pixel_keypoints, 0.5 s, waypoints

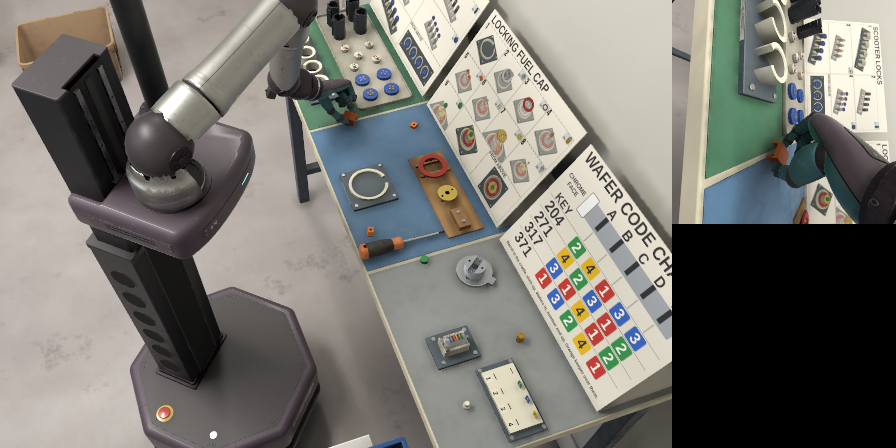R 31 -279 1743, 54 67 50, 44 -74 51, 11, tips 15 28 124, 15 65 125, 7 44 65, -10 40 58, -21 41 52. Base. Camera 1275, -3 -58 -81

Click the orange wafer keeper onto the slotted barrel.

R489270449514330453518321451t501517495i503484495m500501498r499501499l500500500 B500500500
